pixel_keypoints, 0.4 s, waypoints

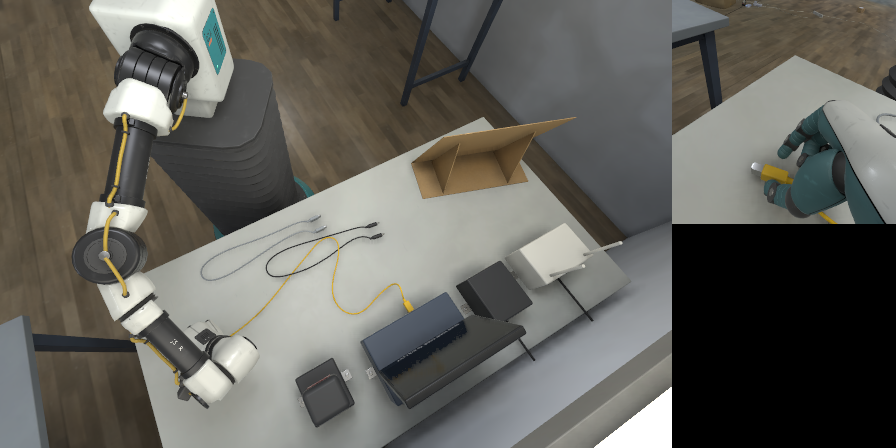R -362 324 787, -40 59 70, -70 -69 19, 14, tips 15 26 125, 15 67 125, 6 43 74, -10 40 66, -21 39 59. Base. Camera 1682, 1 -39 -92

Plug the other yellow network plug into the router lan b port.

R363665517362695516356682514t500500500i500500500m500499500r500500500l500500500
